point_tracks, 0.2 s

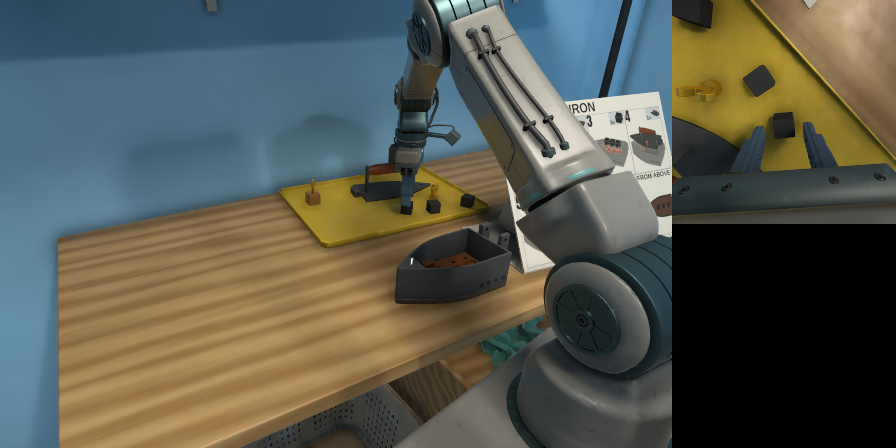R 161 -63 1036, 1 89 45, -28 44 -85, 43. Base. Camera 467, 0 -89 -46
0: (410.1, 143.1, 0.982)
1: (408.6, 189.8, 1.063)
2: (404.4, 200.5, 1.009)
base: (0.000, 0.000, 0.000)

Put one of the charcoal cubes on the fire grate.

0: (409.7, 151.3, 0.989)
1: (408.3, 196.9, 1.070)
2: (404.1, 208.0, 1.016)
